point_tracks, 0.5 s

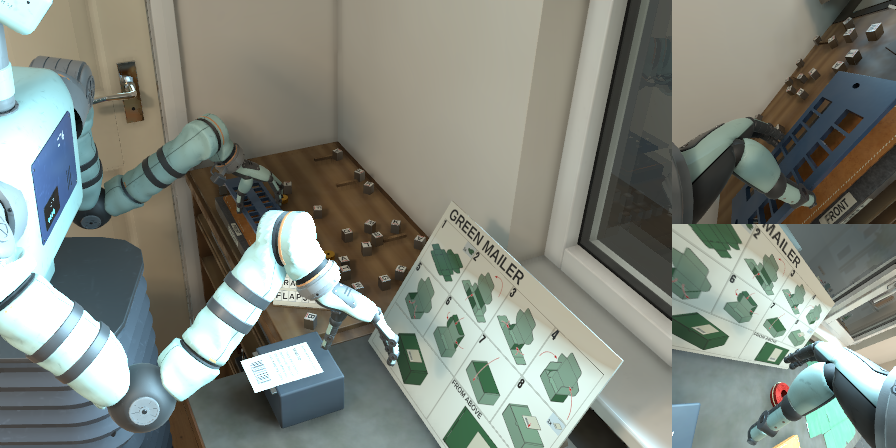R 33 182 1104, 2 89 46, 95 12 -27, 81, tips 13 -10 103, 18 89 104, 3 90 105. L -163 -41 1601, -2 80 59, -92 21 -32, 70, tips 13 2 105, 20 -81 106, 5 -81 105. Base. Camera 933, 0 -84 -55
0: (356.9, 277.8, 1.048)
1: (324.8, 342.6, 1.118)
2: (391.5, 353.9, 1.090)
3: (0.013, -0.010, 0.103)
4: (0.018, 0.089, 0.104)
5: (0.003, 0.090, 0.105)
10: (255.5, 154.6, 1.529)
11: (237.0, 207.9, 1.586)
12: (277.9, 199.2, 1.615)
13: (0.013, 0.002, 0.105)
14: (0.020, -0.081, 0.106)
15: (0.005, -0.081, 0.105)
base: (0.000, 0.000, 0.000)

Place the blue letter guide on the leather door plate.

0: (356.8, 278.0, 1.048)
1: (324.7, 342.6, 1.118)
2: (391.4, 354.0, 1.090)
10: (255.5, 158.1, 1.532)
11: (240.8, 210.1, 1.593)
12: (274.9, 202.6, 1.617)
13: (0.014, -0.027, 0.104)
14: (0.019, -0.066, 0.107)
15: (0.005, -0.068, 0.105)
